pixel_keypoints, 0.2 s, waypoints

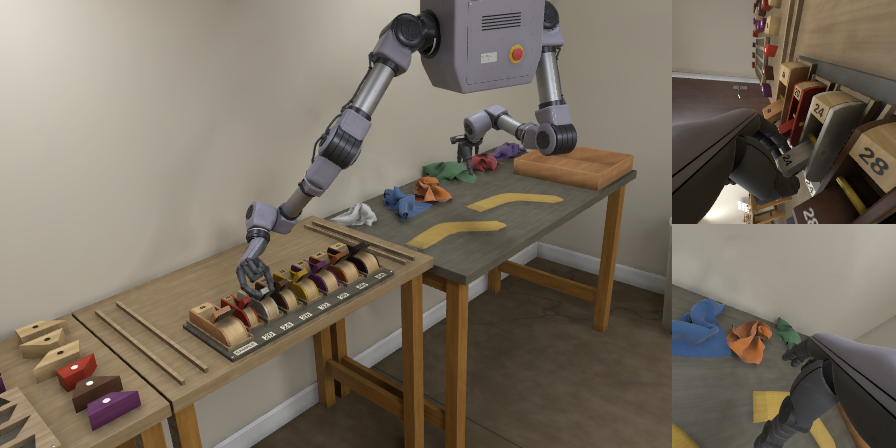R 475 -213 2180, 15 86 49, -9 -48 87, 96, tips 15 -12 123, 26 105 124, 5 106 125, -16 106 122, -40 102 103. L -193 177 1592, 53 82 -21, 74 -32 60, 30, tips 15 -24 124, 22 -69 125, 5 -69 125, -11 -40 65, -27 -38 59. Base. Camera 1698, -6 -92 -39

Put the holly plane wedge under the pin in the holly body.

R627366500t500500500 L407537490435589489423598491t500500500i500500500m500500500r500500500l500500500 B500500500
